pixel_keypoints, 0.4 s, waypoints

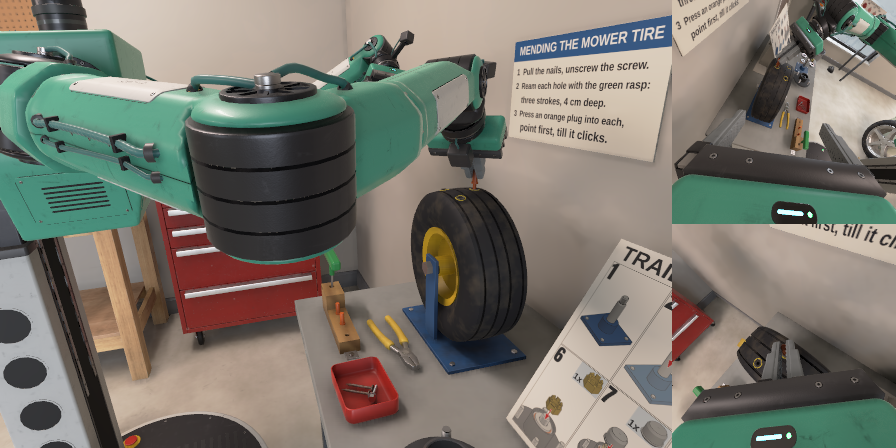R 241 -93 710, 42 44 79, 84 13 -52, 7. L 144 -264 924, 16 80 -57, -93 -6 -36, 110. Base. Camera 483, -6 -94 -32

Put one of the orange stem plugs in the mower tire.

R625368508631430504642431510 L550277500537317500587331500 B500500500
